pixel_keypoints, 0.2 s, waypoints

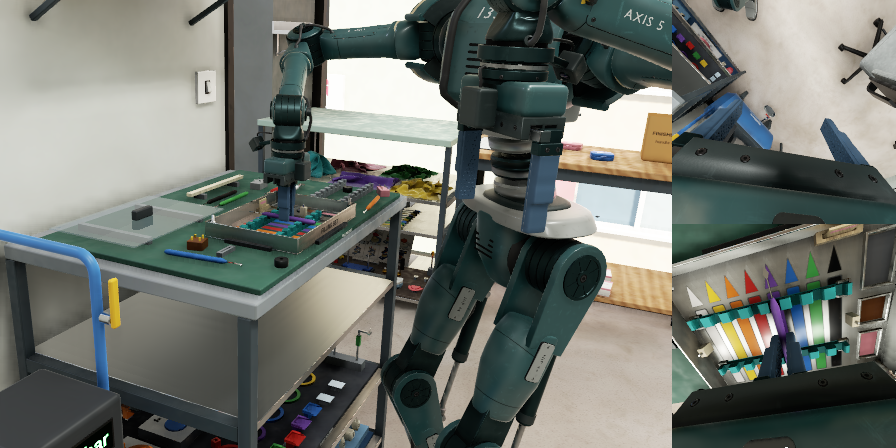R -101 -20 1277, -5 95 30, 40 -26 88, 9. L 162 -22 631, -4 95 30, 34 30 -89, 110. Base. Camera 1251, 4 -95 -30

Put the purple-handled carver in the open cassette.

R451401501447489504452485498 B500500500
